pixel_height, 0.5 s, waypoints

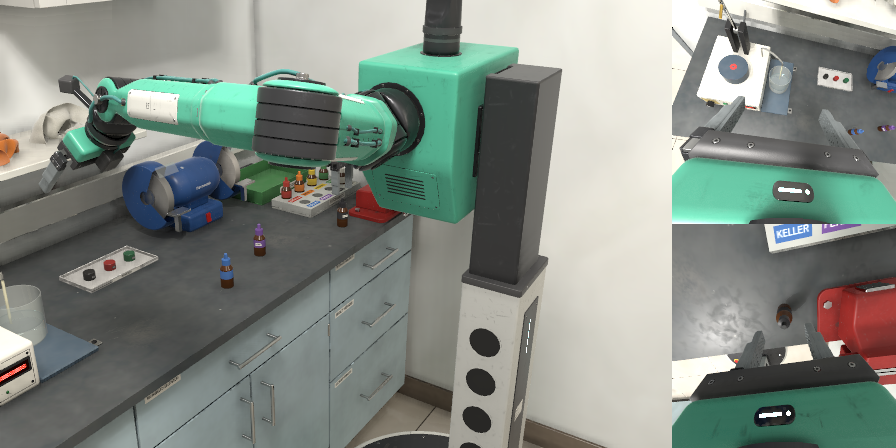R 23 711 1933, 0 100 -1, 53 1 85, 60. L -444 405 1157, -59 71 39, 54 -1 84, 110. Base. Camera 832, 0 39 92, 100 -1 0

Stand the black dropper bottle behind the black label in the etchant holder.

R341209049500500500492 L075173427 B500500500
